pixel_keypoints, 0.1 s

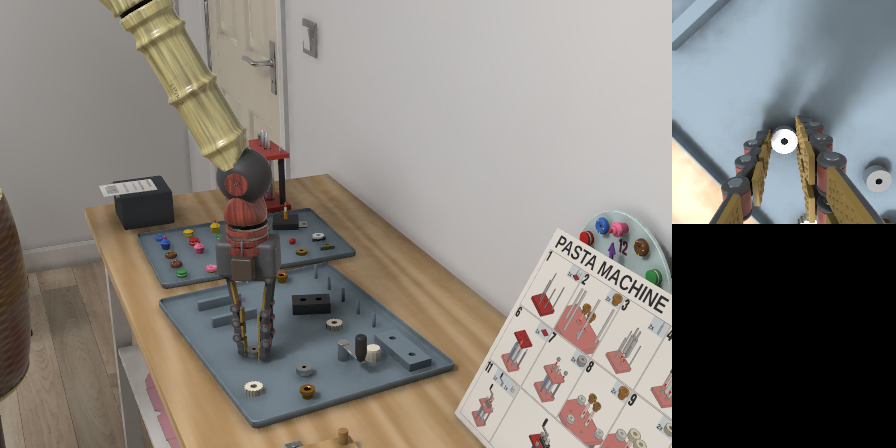R -131 187 1468, 2 93 37, 99 4 -14, 22. Base. Camera 745, -1 -93 -37

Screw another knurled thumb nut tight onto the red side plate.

R413568499405670499429671500 B500500500
